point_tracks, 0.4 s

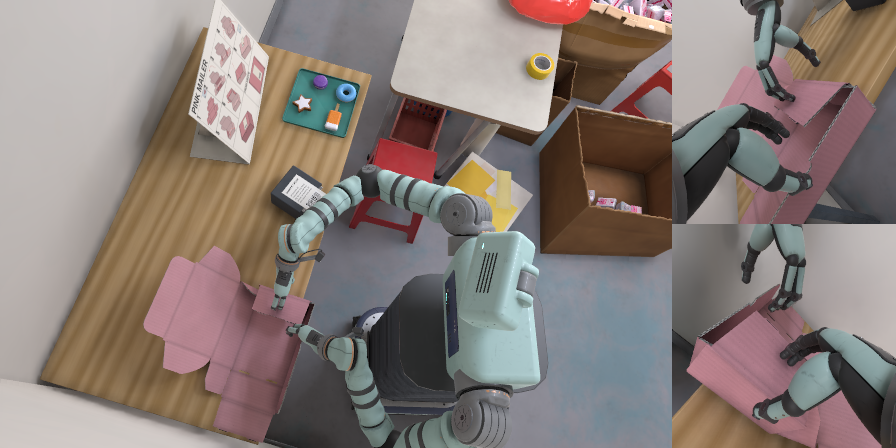R -145 196 1501, -10 41 91, -32 85 -42, 61, tips 13 3 105, 18 76 105, 3 76 105. L -89 308 1457, -29 34 89, 82 57 5, 51, tips 13 -8 105, 18 -71 106, 4 -72 105. Base. Camera 2380, 8 -35 -93
0: (283.5, 280.1, 1.392)
1: (287.9, 280.8, 1.518)
2: (277.4, 307.0, 1.484)
3: (0.013, 0.003, 0.105)
4: (0.018, 0.076, 0.105)
5: (0.003, 0.076, 0.105)
10: (313.4, 330.2, 1.350)
11: (312.8, 344.8, 1.459)
12: (291.2, 330.1, 1.455)
13: (0.013, -0.008, 0.105)
14: (0.018, -0.071, 0.106)
15: (0.004, -0.072, 0.105)
base: (0.000, 0.000, 0.000)

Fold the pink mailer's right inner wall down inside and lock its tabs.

0: (283.4, 280.1, 1.393)
1: (287.9, 280.8, 1.519)
2: (277.4, 306.9, 1.485)
4: (0.018, 0.075, 0.105)
10: (329.4, 306.6, 1.388)
11: (318.2, 321.4, 1.495)
12: (297.8, 304.3, 1.478)
13: (0.013, -0.005, 0.105)
14: (0.018, -0.074, 0.106)
15: (0.004, -0.074, 0.105)
